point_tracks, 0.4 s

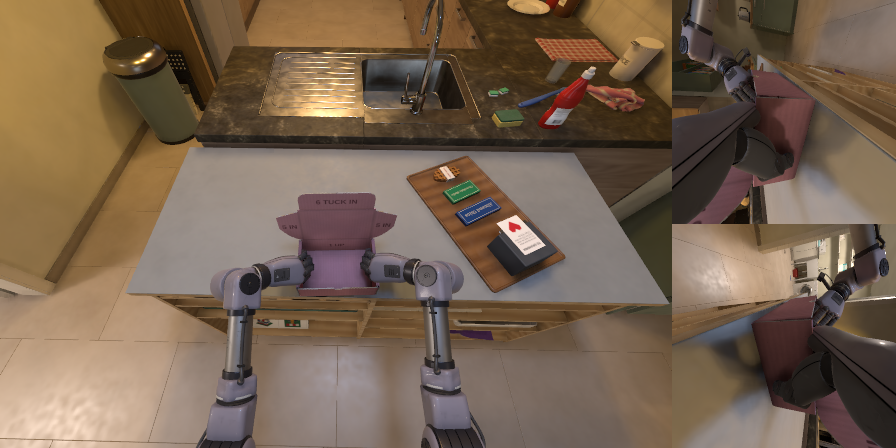R 111 115 792, -18 -20 96, -98 15 -15, 4, tips 17 39 123, 22 59 125, 5 58 125, -12 57 122, -31 61 109. L -109 120 788, 13 -21 97, -99 -9 11, 5, tips 17 -44 122, 22 -65 124, 5 -64 125, -12 -64 121, -31 -63 109. Base. Head 0 58. Camera 1598, 0 -53 -85
0: (387.7, 278.1, 0.676)
1: (376.7, 261.3, 0.794)
2: (368.8, 262.7, 0.790)
3: (0.017, 0.039, 0.123)
4: (0.022, 0.059, 0.125)
5: (0.005, 0.058, 0.125)
6: (-0.012, 0.057, 0.122)
7: (-0.031, 0.061, 0.109)
10: (284.9, 281.4, 0.671)
11: (293.4, 263.6, 0.789)
12: (301.7, 264.5, 0.786)
13: (0.017, -0.044, 0.122)
14: (0.022, -0.065, 0.124)
15: (0.005, -0.064, 0.125)
16: (-0.012, -0.064, 0.121)
17: (-0.031, -0.063, 0.109)
base: (0.000, 0.000, 0.000)
head: (0.000, 1.013)

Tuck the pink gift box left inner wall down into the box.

0: (384.7, 278.5, 0.677)
1: (375.9, 263.0, 0.796)
2: (369.3, 264.0, 0.794)
3: (0.017, 0.050, 0.120)
4: (0.021, 0.053, 0.123)
5: (0.005, 0.052, 0.123)
6: (-0.012, 0.055, 0.121)
7: (-0.031, 0.060, 0.109)
10: (287.7, 281.8, 0.672)
11: (293.9, 265.8, 0.791)
12: (300.7, 266.5, 0.790)
13: (0.016, -0.052, 0.119)
14: (0.022, -0.061, 0.123)
15: (0.005, -0.060, 0.124)
16: (-0.012, -0.063, 0.121)
17: (-0.031, -0.064, 0.109)
